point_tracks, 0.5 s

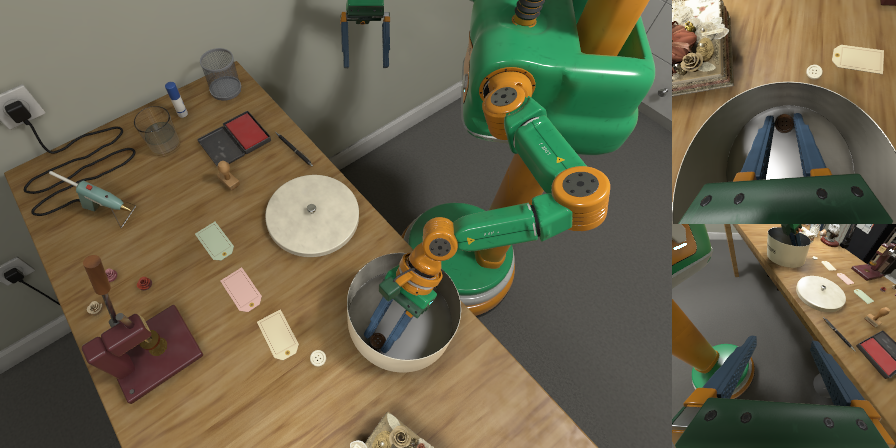R 69 -371 1052, 3 100 8, -99 4 -10, 80. L 76 203 814, -36 79 49, -72 -57 38, 28. Camera 838, -3 -52 -86
0: (363.8, 7.2, 1.043)
1: (386.7, 61.1, 1.057)
2: (343.6, 61.4, 1.048)
10: (407.6, 288.6, 0.754)
11: (367.5, 328.2, 0.823)
12: (388.2, 346.4, 0.804)

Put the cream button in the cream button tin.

0: (363.9, 7.2, 1.043)
1: (386.7, 61.1, 1.057)
2: (343.7, 61.4, 1.048)
10: (407.5, 291.7, 0.767)
11: (364.3, 327.3, 0.839)
12: (391.5, 351.3, 0.814)
